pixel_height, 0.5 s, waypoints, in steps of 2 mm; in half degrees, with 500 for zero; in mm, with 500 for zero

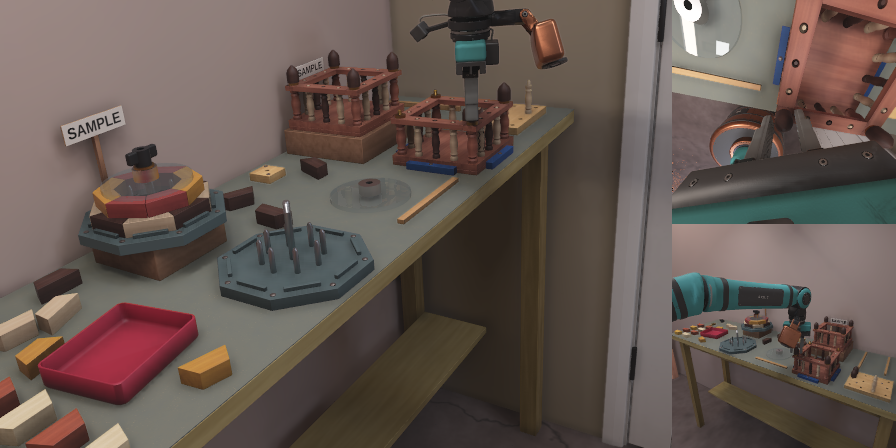R 197 351 1212, 0 100 0, 16 0 99, 30. Camera 1324, -4 41 91, 100 9 0

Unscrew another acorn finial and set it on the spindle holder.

R471109486500364500470
